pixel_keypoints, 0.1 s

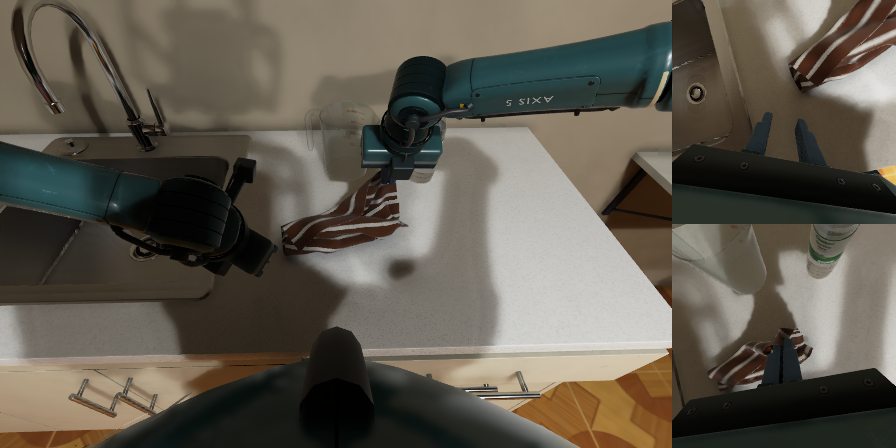R 93 -83 562, -1 31 95, 100 1 1, 2. L -137 43 503, 0 24 97, 87 49 -12, 33. Base. Head 0 48. Camera 1403, 0 -67 -74

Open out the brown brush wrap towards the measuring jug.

R567366470545425477560425477 L387515500 B500500500 E500500
